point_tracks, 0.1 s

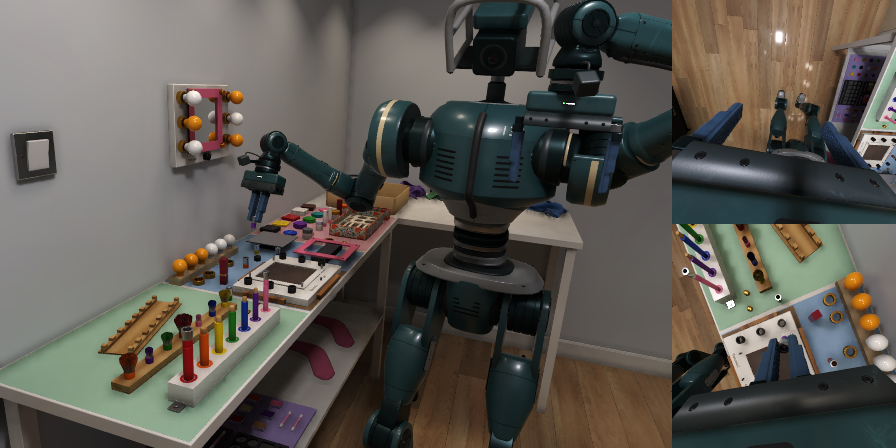R -218 -18 1339, -23 97 -10, -88 -16 45, 14. L 322 -66 726, -5 96 27, -88 -18 44, 110. Base. Camera 556, 5 -96 -27
0: (264.8, 173.4, 1.351)
1: (259.0, 217.2, 1.331)
2: (248.9, 215.3, 1.347)
10: (571.2, 92.5, 0.693)
11: (509.9, 171.7, 0.755)
12: (606.1, 183.8, 0.697)
base: (0.000, 0.000, 0.000)

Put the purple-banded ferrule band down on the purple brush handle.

0: (259.2, 174.8, 1.300)
1: (253.5, 220.3, 1.284)
2: (246.6, 219.2, 1.290)
10: (571.2, 92.4, 0.693)
11: (510.0, 171.6, 0.755)
12: (606.1, 183.7, 0.697)
